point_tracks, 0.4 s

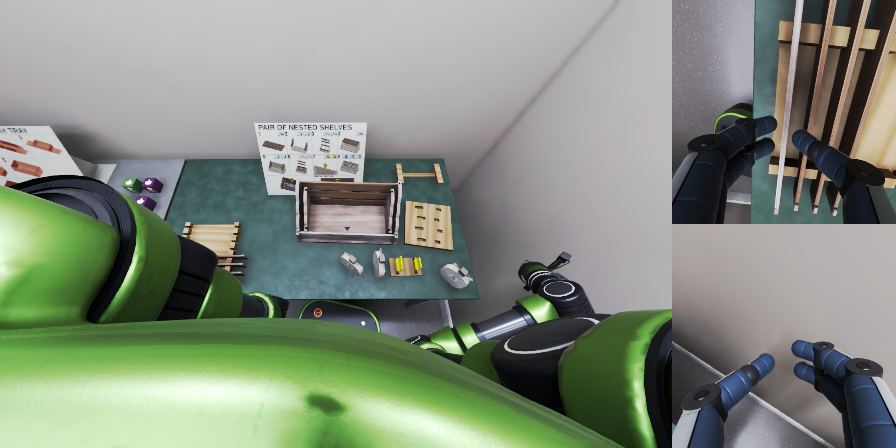R 632 152 670, 77 9 63, 49 55 -68, 16, tips 0 -17 145, 12 16 146, -12 16 146. L -509 184 755, 0 47 88, -1 -88 47, 14, tips 0 16 145, 12 -15 147, -12 -16 147. Base. Camera 861, 0 -42 -91
0: (538.2, 275.9, 0.595)
1: (539.8, 269.6, 0.682)
2: (553.5, 278.0, 0.657)
3: (0.000, -0.017, 0.145)
4: (0.012, 0.016, 0.146)
5: (-0.012, 0.016, 0.146)
10: (159.5, 267.1, 0.649)
11: (185.6, 272.6, 0.763)
12: (182.4, 282.8, 0.747)
13: (0.000, 0.016, 0.145)
14: (0.012, -0.015, 0.147)
15: (-0.012, -0.016, 0.147)
base: (0.000, 0.000, 0.000)

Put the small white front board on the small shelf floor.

0: (538.3, 275.9, 0.594)
1: (539.8, 269.6, 0.682)
2: (553.5, 278.0, 0.657)
3: (0.000, -0.017, 0.146)
4: (0.012, 0.015, 0.146)
10: (161.3, 267.4, 0.655)
11: (186.9, 272.8, 0.769)
12: (183.8, 283.0, 0.753)
14: (0.012, -0.016, 0.147)
15: (-0.012, -0.015, 0.147)
base: (0.000, 0.000, 0.001)
